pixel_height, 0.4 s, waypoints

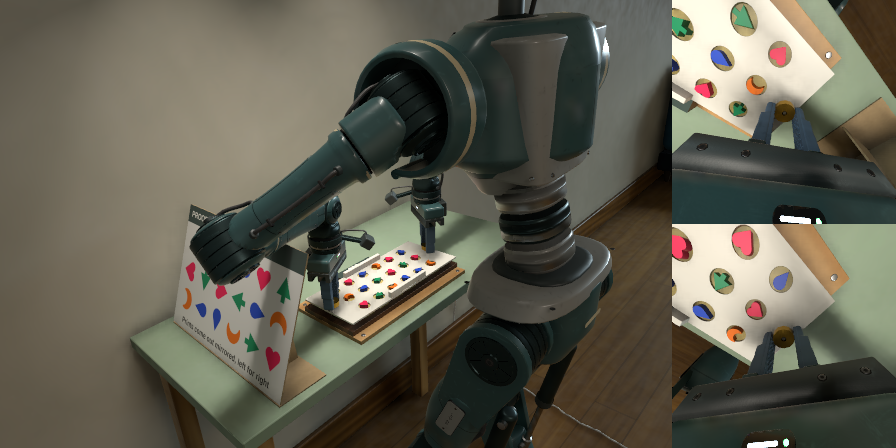R 175 572 1140, 0 100 1, -17 -1 98, 27. L -64 569 917, -1 100 0, -31 0 -95, 25. Base. Camera 628, -4 40 92, 100 9 0

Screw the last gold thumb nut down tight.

R426244056500600502485 L331299058499580499487
